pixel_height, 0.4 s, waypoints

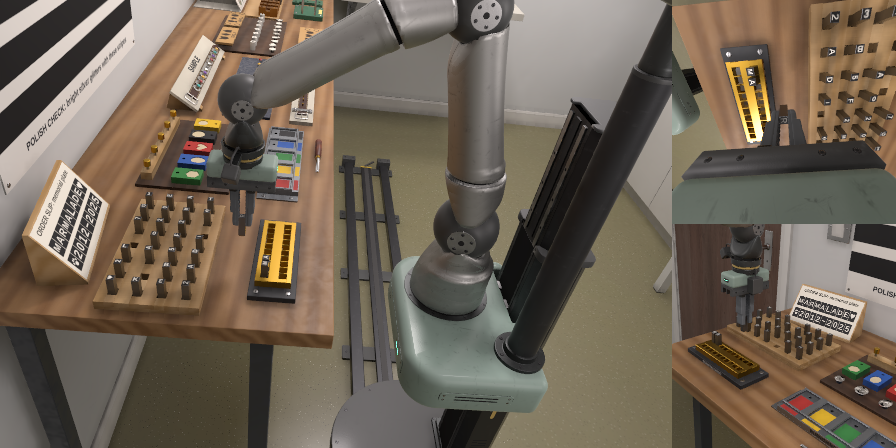R -100 584 763, 0 100 0, -100 0 -1, 11. Base. Camera 687, 7 60 79, 99 -11 0

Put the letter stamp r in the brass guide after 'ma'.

R265229099500500500489 B500499500
